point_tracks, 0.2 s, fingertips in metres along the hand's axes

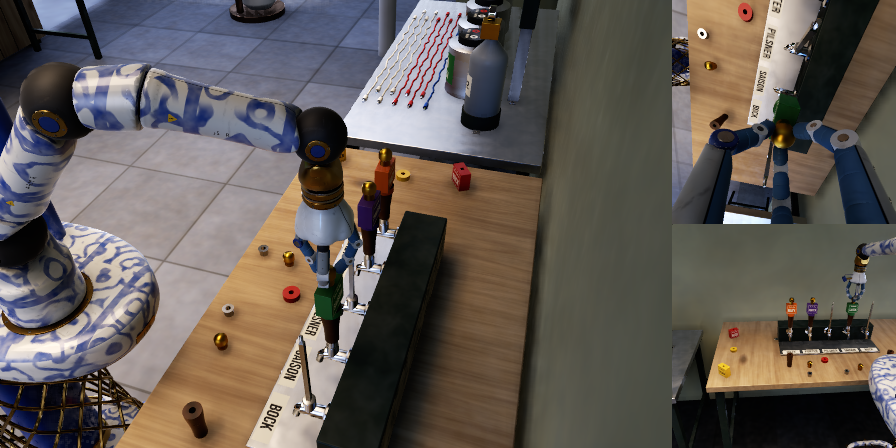R -13 73 879, 3 75 66, 84 34 -43, 23, tips 0 -20 148, 16 11 145, -19 6 147. Base. Camera 941, -4 -75 -66
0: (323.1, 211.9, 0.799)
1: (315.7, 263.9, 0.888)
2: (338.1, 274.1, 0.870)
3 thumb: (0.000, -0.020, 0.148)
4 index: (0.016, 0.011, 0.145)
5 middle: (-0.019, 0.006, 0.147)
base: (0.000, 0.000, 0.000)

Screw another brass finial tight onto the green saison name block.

0: (324.9, 212.2, 0.799)
1: (324.6, 264.1, 0.888)
2: (333.3, 274.7, 0.869)
3 thumb: (0.000, -0.008, 0.143)
4 index: (0.011, 0.007, 0.142)
5 middle: (-0.009, 0.002, 0.142)
